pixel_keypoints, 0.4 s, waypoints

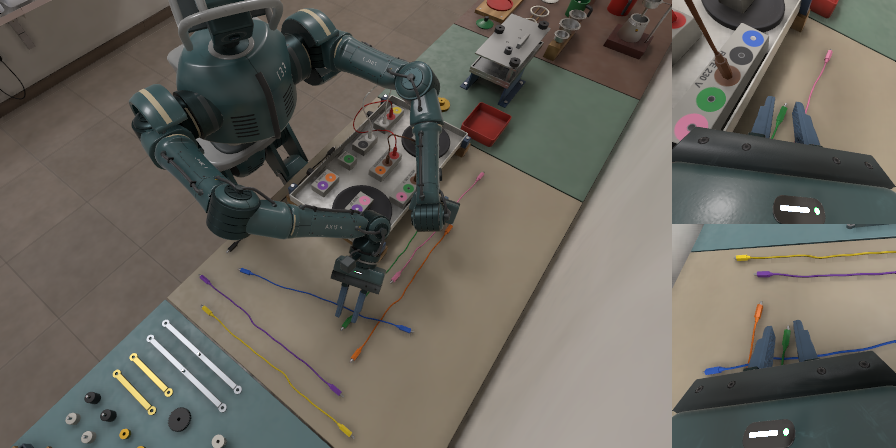R 25 203 901, -26 95 17, -94 -29 18, 27. L 272 -68 1059, 34 -26 91, 91 35 -24, 26. Base. Camera 924, 0 -52 -86

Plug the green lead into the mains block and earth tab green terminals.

R530571530520645532504634533 L598493530607477531590471528 B500500500
